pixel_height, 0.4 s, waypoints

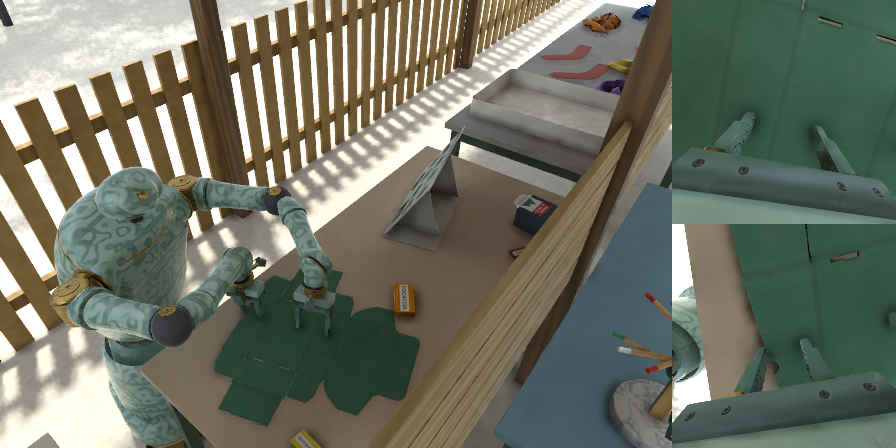R -288 1156 965, 7 100 -2, 94 -7 -34, 46. L -99 1161 902, -9 96 -25, -94 0 34, 79. Base. Camera 1178, -2 65 76, 100 3 0

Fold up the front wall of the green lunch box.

R254308034499500496498 L312330000501500500501 B500500500
